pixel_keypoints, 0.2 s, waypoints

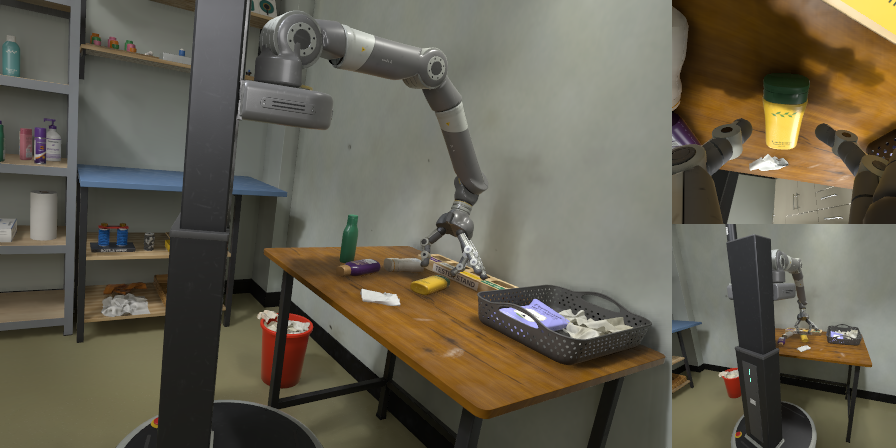R 317 125 1373, -38 91 -15, 77 22 -60, 73, tips 0 -49 175, 30 124 157, 0 47 178, -30 125 157. Base. Camera 1162, 13 -97 -19

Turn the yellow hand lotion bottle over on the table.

R614513498586560500617574496t500499500i500500500m500501500r500500500 B500500500
